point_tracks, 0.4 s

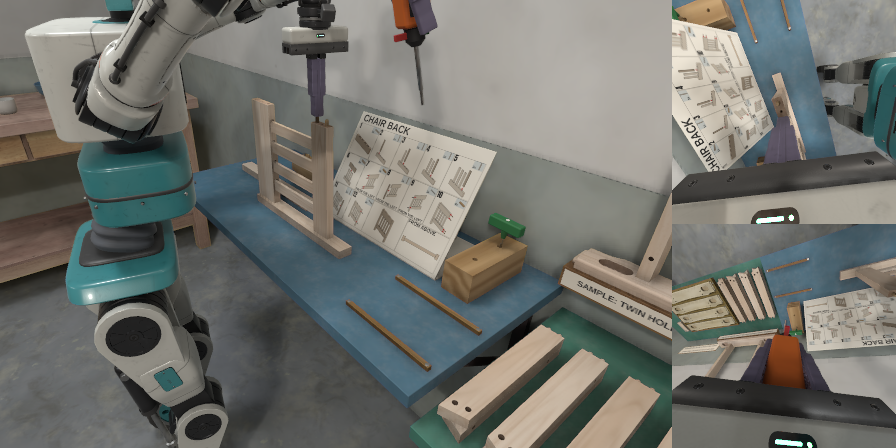R 117 -286 604, 42 77 47, -26 -40 88, 42. L -41 -250 930, 0 88 48, -89 22 -41, 0. Base. Camera 563, 1 -87 -49
0: (386.4, -70.4, 0.547)
1: (426.9, 21.8, 0.577)
2: (408.4, 22.7, 0.631)
10: (314.8, 50.4, 0.872)
11: (312.0, 109.6, 0.926)
12: (320.3, 108.6, 0.934)
base: (0.000, 0.000, 0.000)

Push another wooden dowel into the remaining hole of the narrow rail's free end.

0: (387.1, -70.9, 0.548)
1: (425.8, 21.5, 0.581)
2: (410.2, 22.2, 0.627)
10: (315.4, 60.4, 0.881)
11: (312.1, 118.4, 0.935)
12: (320.4, 117.3, 0.943)
